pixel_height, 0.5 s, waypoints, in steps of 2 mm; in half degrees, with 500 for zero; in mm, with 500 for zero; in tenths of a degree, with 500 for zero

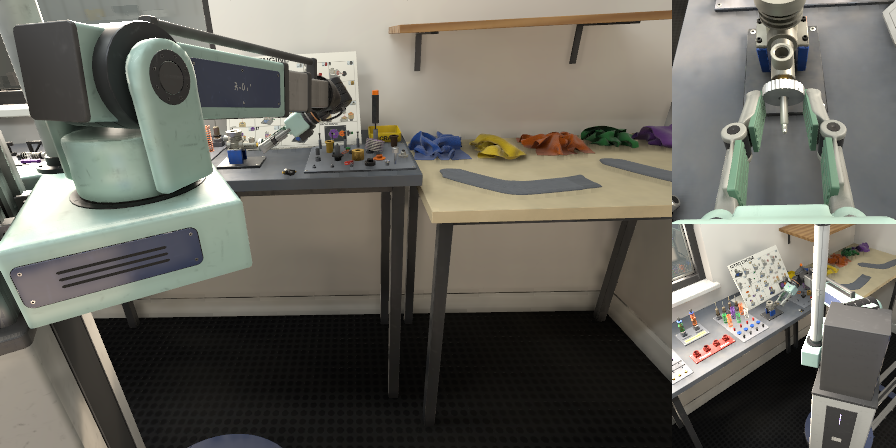R -202 259 1050, -85 53 3, 4 0 100, 32. Base. Camera 1161, -2 44 90, 100 5 0

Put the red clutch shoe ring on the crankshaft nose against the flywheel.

R266144451500500500511 B500500500
